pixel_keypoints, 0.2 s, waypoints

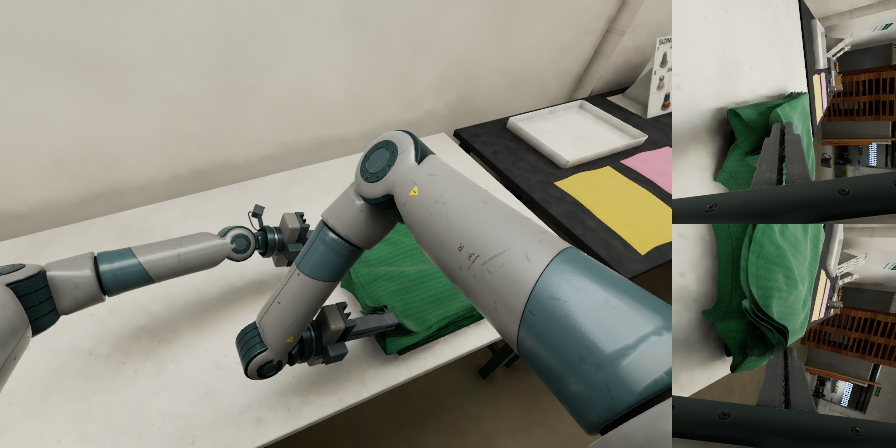R 104 193 655, 85 -2 52, 35 -72 -60, 3. L 17 33 804, 86 -2 52, 34 -73 -60, 4. Base. Head 0 48. Camera 737, 0 -67 -75

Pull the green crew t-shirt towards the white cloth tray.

R502657491551645491555638497 L462516490508512495505519490 B500500500
